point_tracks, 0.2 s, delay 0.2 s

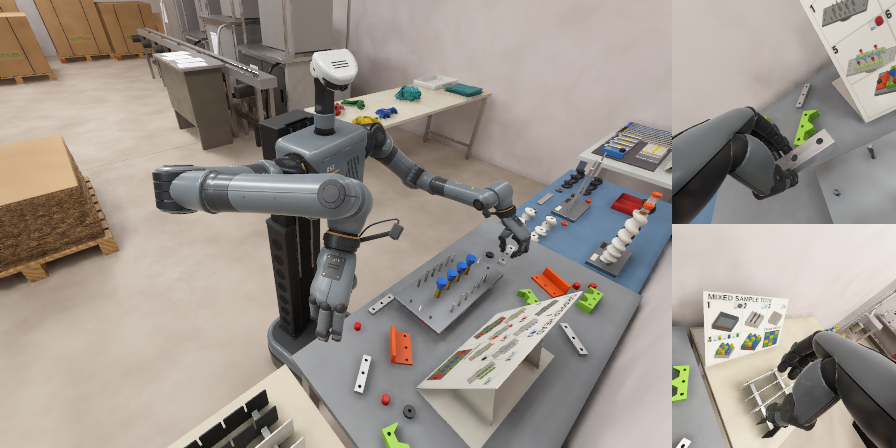R 4 176 579, -2 79 61, -32 58 -75, 44, tips 17 16 124, 26 77 125, 6 77 125, -13 40 66. L 618 98 1119, -2 81 59, -75 -40 53, 18, tips 17 -29 124, 25 -63 125, 6 -63 124, -14 -43 56. Base. Camera 898, 2 -79 -61
0: (338.4, 273.6, 0.505)
1: (342.2, 305.2, 0.603)
2: (331.2, 333.2, 0.555)
3: (0.017, 0.016, 0.124)
4: (0.026, 0.077, 0.125)
5: (0.006, 0.077, 0.125)
6: (-0.013, 0.040, 0.066)
10: (520.5, 223.3, 1.048)
11: (502.7, 248.1, 1.129)
12: (513.7, 252.8, 1.109)
13: (0.017, -0.029, 0.124)
14: (0.025, -0.063, 0.125)
15: (0.006, -0.063, 0.124)
16: (-0.014, -0.043, 0.056)
base: (0.000, 0.000, 0.000)

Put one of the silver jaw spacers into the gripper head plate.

0: (338.2, 273.6, 0.505)
1: (342.0, 305.2, 0.603)
2: (331.1, 333.1, 0.555)
4: (0.027, 0.077, 0.125)
5: (0.006, 0.077, 0.124)
10: (508.4, 229.1, 0.993)
11: (492.8, 255.8, 1.069)
12: (499.6, 259.2, 1.056)
13: (0.022, -0.060, 0.111)
14: (0.024, -0.044, 0.118)
15: (0.006, -0.050, 0.119)
16: (-0.013, -0.043, 0.056)
